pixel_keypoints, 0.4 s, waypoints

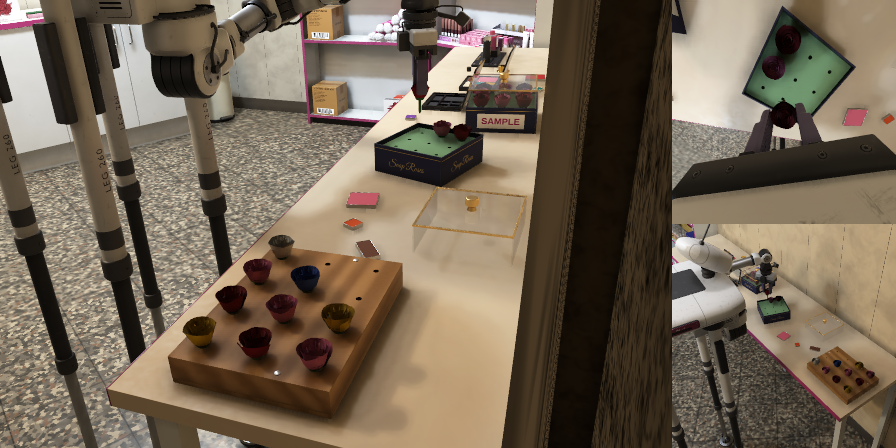R 175 -286 1326, 6 90 44, 8 43 -90, 32. Base. Camera 510, -6 -89 -44

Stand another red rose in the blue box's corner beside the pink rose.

R584209534583292530587299536 B500500500
